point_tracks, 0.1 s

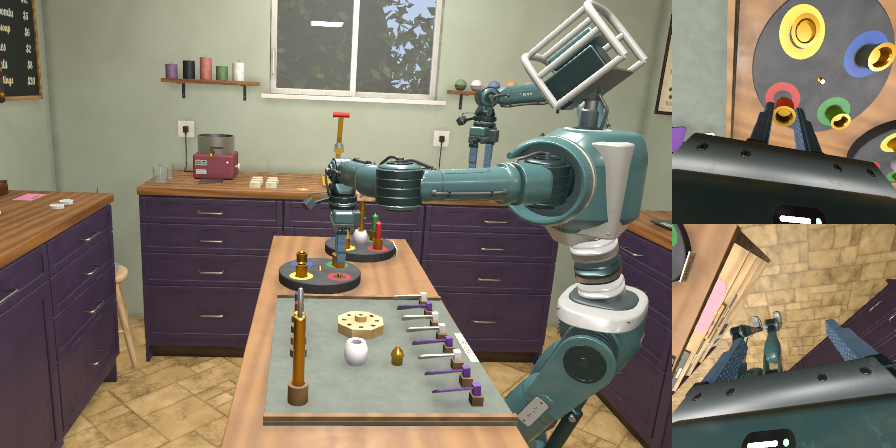R 445 -179 1733, -4 97 24, 58 -17 80, 110. L 10 78 1368, -4 97 24, -9 -24 97, 28. Base. Camera 1368, 4 -97 -24
0: (482.9, 125.8, 1.704)
1: (470.6, 167.0, 1.682)
2: (486.5, 163.1, 1.785)
10: (341.0, 206.9, 1.339)
11: (338.1, 252.1, 1.391)
12: (340.0, 258.0, 1.345)
base: (0.000, 0.000, 0.000)

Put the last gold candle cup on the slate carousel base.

10: (341.0, 211.7, 1.341)
11: (338.9, 258.5, 1.378)
12: (339.7, 261.0, 1.359)
